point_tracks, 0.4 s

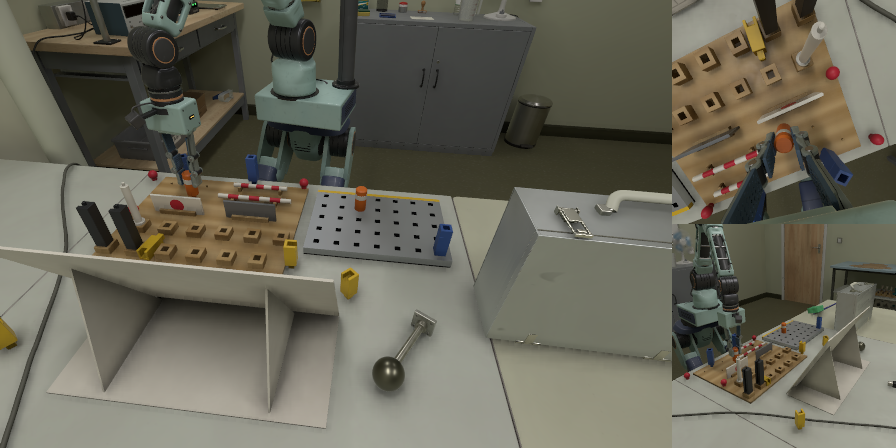R -352 -114 826, -3 78 62, -97 -18 18, 26. Base. Camera 533, 3 -78 -63
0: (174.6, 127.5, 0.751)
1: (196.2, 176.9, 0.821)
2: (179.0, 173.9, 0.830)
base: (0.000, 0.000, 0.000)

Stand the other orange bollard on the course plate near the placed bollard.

0: (200.7, 111.3, 0.719)
1: (219.0, 163.7, 0.791)
2: (204.6, 161.5, 0.797)
